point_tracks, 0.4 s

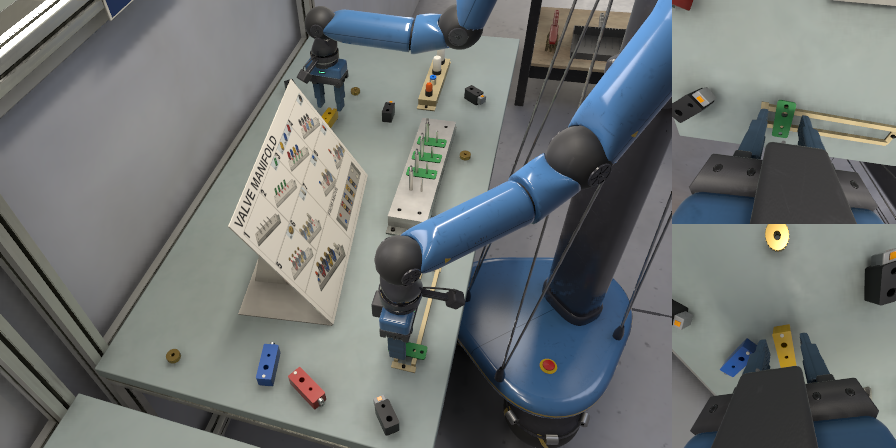R -14 -315 1522, 10 68 73, 91 24 -34, 45. L 116 206 1042, 9 68 73, 31 -72 63, 45. Base. Camera 953, -9 -68 -73
0: (324.7, 61.4, 1.434)
1: (318.5, 99.9, 1.533)
2: (341.1, 104.0, 1.511)
10: (399.5, 299.3, 0.954)
11: (404.5, 323.6, 1.062)
12: (395.9, 354.2, 1.021)
base: (0.000, 0.000, 0.000)

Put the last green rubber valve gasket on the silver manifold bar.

0: (324.2, 62.2, 1.436)
1: (317.8, 100.3, 1.535)
2: (340.3, 104.8, 1.513)
10: (399.6, 299.3, 0.954)
11: (404.6, 323.5, 1.062)
12: (396.0, 354.1, 1.021)
